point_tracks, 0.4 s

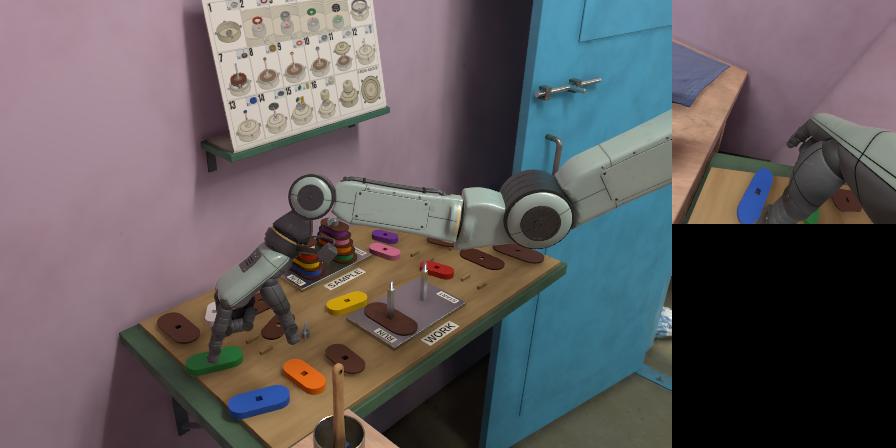R -135 196 1010, 5 93 37, -94 17 -30, 78, tips 19 -10 148, 19 122 149, 8 52 90, -14 48 80. Base. Camera 777, -2 -89 -46
0: (244.4, 277.5, 0.965)
1: (281.1, 336.9, 1.025)
2: (221.8, 350.5, 0.995)
3: (0.019, -0.010, 0.148)
4: (0.019, 0.122, 0.149)
5: (0.008, 0.052, 0.090)
6: (-0.014, 0.048, 0.080)
base: (0.000, 0.000, 0.000)

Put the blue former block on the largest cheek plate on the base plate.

0: (246.8, 302.0, 0.987)
1: (282.8, 358.7, 1.046)
2: (224.8, 372.8, 1.017)
4: (0.019, 0.123, 0.149)
6: (-0.014, 0.048, 0.079)
